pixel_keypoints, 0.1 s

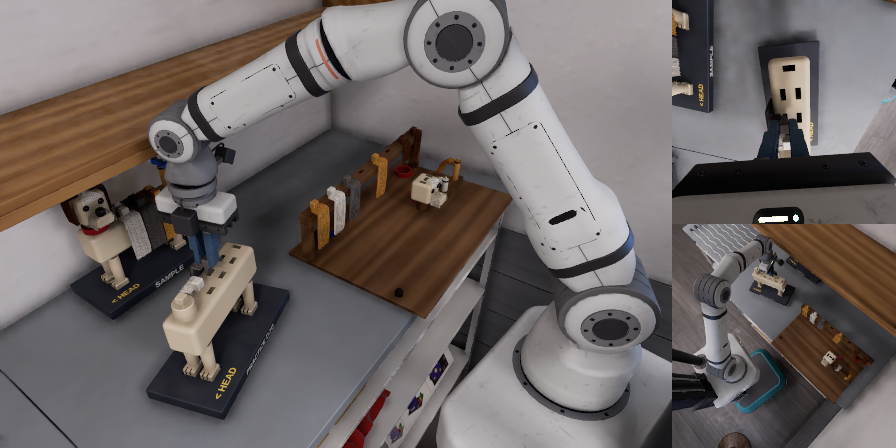R -211 52 783, -2 79 61, 95 20 -22, 13. Base. Camera 699, -2 -80 -60

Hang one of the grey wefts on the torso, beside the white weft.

R361461503367548501378553505
